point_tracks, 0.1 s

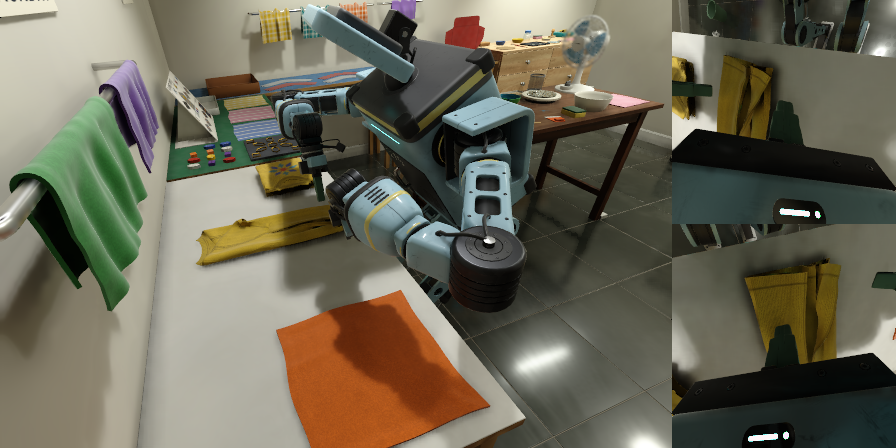R -45 -80 1031, 18 96 21, 29 15 -95, 0. L 34 8 897, 5 36 93, 31 88 -36, 0. Base. Camera 1349, -5 -82 -56
0: (312.3, 155.8, 1.006)
1: (319.0, 195.9, 1.040)
2: (320.7, 196.4, 1.022)
10: (347.6, 207.6, 0.785)
11: (349.4, 229.6, 0.894)
12: (346.9, 222.8, 0.901)
base: (0.000, 0.000, 0.000)

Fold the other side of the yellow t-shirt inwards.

0: (311.1, 157.2, 1.010)
1: (318.2, 197.1, 1.042)
2: (319.8, 197.5, 1.023)
10: (353.2, 210.2, 0.795)
11: (355.2, 230.3, 0.904)
12: (352.7, 223.5, 0.911)
